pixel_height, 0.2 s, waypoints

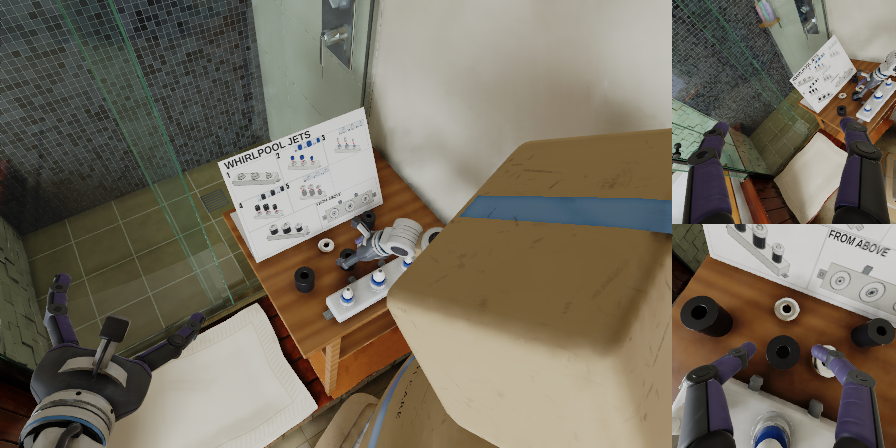R 66 964 579, -45 83 35, 62 1 78, 65, tips 0 -41 146, 0 40 146. L -217 453 197, -12 49 87, 90 42 -12, 126, tips 0 75 146, 0 -74 147. Base. Camera 1036, 2 82 57, 100 -3 0

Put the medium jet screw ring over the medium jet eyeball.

R348254055501501499491t500505500i500495500 L130303583 B500500500
